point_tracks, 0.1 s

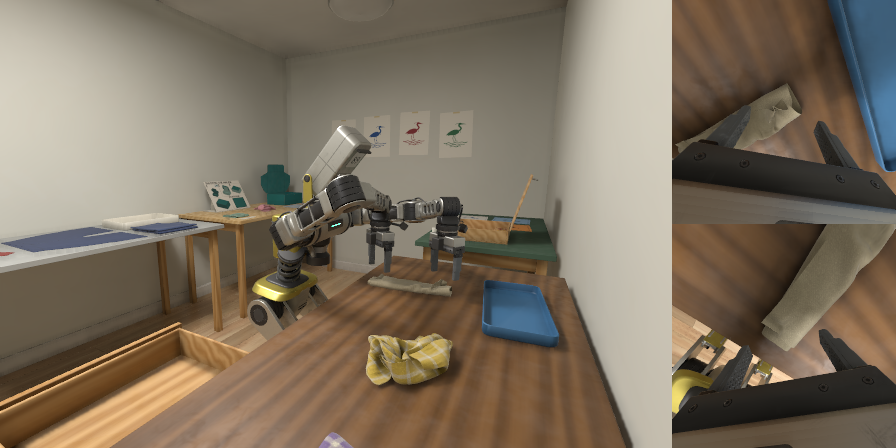R 148 140 1157, 0 99 17, 39 16 -91, 94. L 346 152 1071, -1 99 16, 39 15 -91, 89. Base. Camera 1203, 0 -99 -17
0: (379.1, 229.3, 1.137)
1: (370.2, 259.4, 1.209)
2: (386.9, 268.2, 1.106)
10: (445.9, 233.9, 1.051)
11: (455.9, 275.9, 1.022)
12: (432.4, 266.2, 1.120)
base: (0.000, 0.000, 0.000)

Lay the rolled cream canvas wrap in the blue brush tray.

0: (379.1, 230.2, 1.138)
1: (372.3, 260.0, 1.212)
2: (384.6, 269.3, 1.104)
10: (445.9, 234.8, 1.051)
11: (453.8, 277.1, 1.019)
12: (434.5, 266.9, 1.123)
